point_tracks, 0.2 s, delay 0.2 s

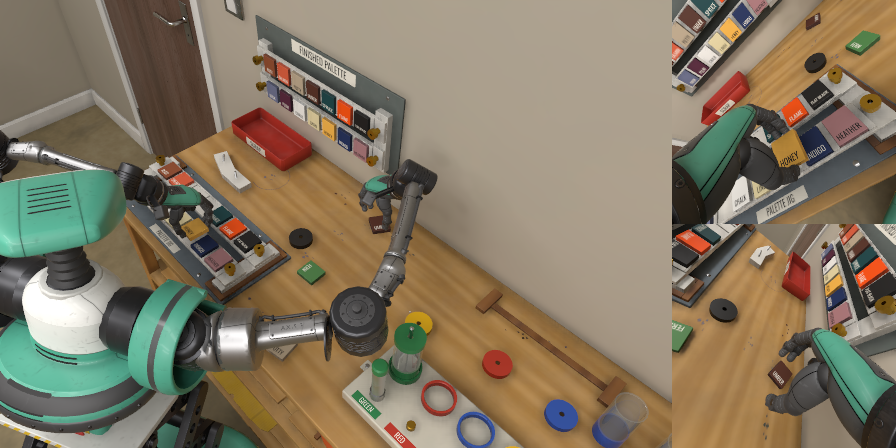R 95 -21 1287, 0 68 73, -51 -63 58, 59, tips 15 10 125, 24 83 125, 6 84 125, -10 40 66, -22 39 60. L -338 7 1300, 0 69 72, -77 46 -44, 46, tips 15 -17 124, 23 -78 125, 6 -78 125, -10 -43 56, -22 -42 51. Base. Camera 1042, -1 -68 -73
0: (378.2, 176.2, 1.199)
1: (384.8, 224.6, 1.264)
2: (366.2, 203.9, 1.310)
3: (0.015, 0.010, 0.125)
4: (0.024, 0.083, 0.125)
5: (0.006, 0.084, 0.125)
6: (-0.010, 0.040, 0.066)
7: (-0.022, 0.039, 0.060)
10: (182.5, 188.9, 1.213)
11: (180.6, 232.6, 1.285)
12: (204.9, 219.7, 1.314)
13: (0.015, -0.017, 0.124)
14: (0.023, -0.078, 0.125)
15: (0.006, -0.078, 0.125)
16: (-0.010, -0.043, 0.056)
17: (-0.022, -0.042, 0.051)
base: (0.000, 0.000, 0.000)

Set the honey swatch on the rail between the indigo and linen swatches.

0: (378.2, 176.2, 1.198)
1: (384.8, 224.5, 1.263)
2: (366.2, 203.9, 1.309)
6: (-0.010, 0.040, 0.065)
7: (-0.021, 0.039, 0.060)
10: (178.5, 189.2, 1.244)
11: (180.0, 230.5, 1.319)
12: (197.7, 220.2, 1.343)
13: (0.016, -0.041, 0.119)
14: (0.022, -0.066, 0.124)
15: (0.006, -0.066, 0.122)
17: (-0.021, -0.041, 0.051)
